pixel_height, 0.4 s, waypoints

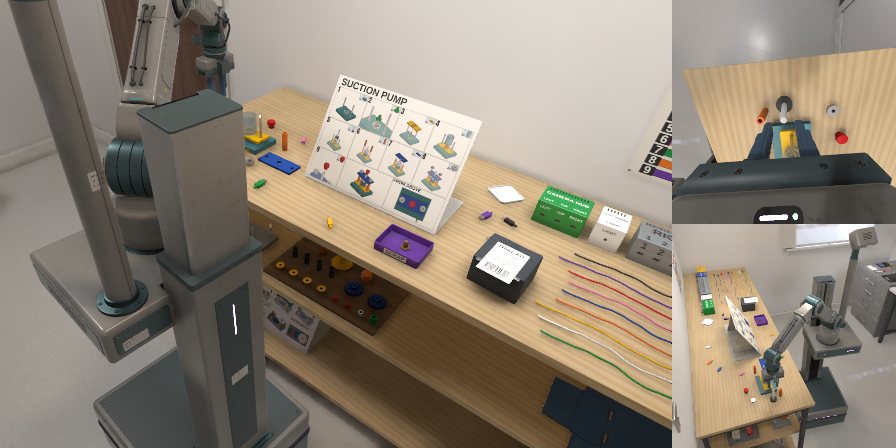R -326 621 1412, -1 100 -1, 58 1 81, 32. Base. Camera 751, 4 62 79, 100 -7 0

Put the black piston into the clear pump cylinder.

R217108079500500500499 B500500500
